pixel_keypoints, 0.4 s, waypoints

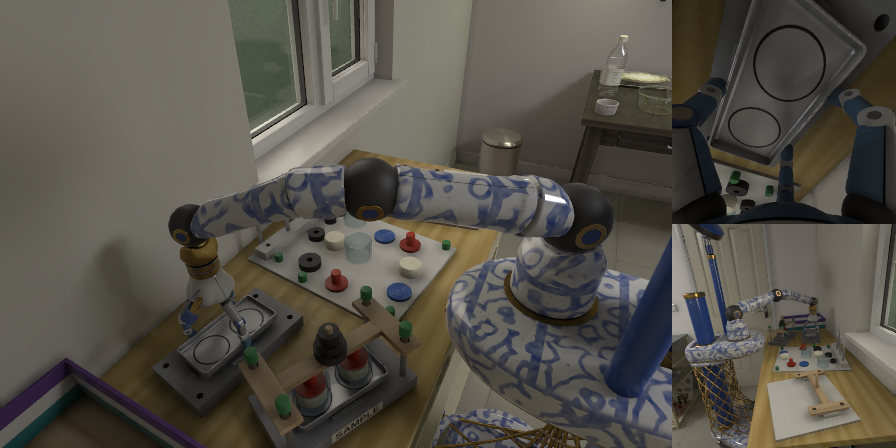R -236 209 910, 7 82 56, -77 -31 55, 110, tips 0 -74 146, 49 32 148, -47 32 147. Base. Camera 744, -5 -82 -58

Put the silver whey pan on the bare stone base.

R374591508405673512370637503t500514502i493492500m508490500 B501500500
